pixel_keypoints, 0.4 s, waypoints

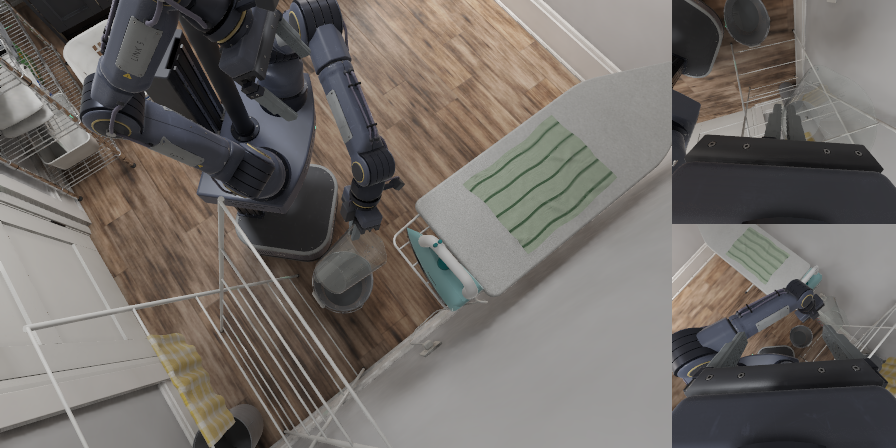R -66 -229 598, 57 30 76, -15 95 -26, 110. L 45 22 925, -13 61 78, 40 75 -53, 7. Camera 2011, -1 -27 -96

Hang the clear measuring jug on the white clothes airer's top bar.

R401208500 L545436368530505367525496365
